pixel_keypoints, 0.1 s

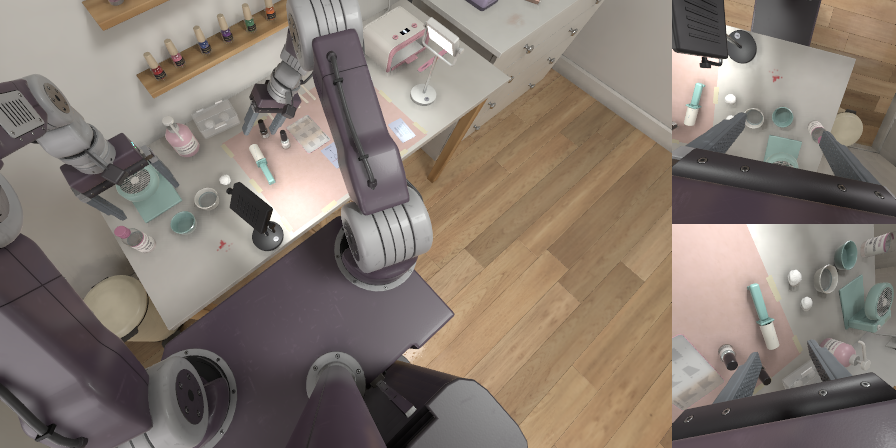R -210 -263 851, -52 37 77, -77 20 -61, 70. L -396 -57 642, 0 36 93, -78 59 -23, 110. Camera 838, 0 -36 -93

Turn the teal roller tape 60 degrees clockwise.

done
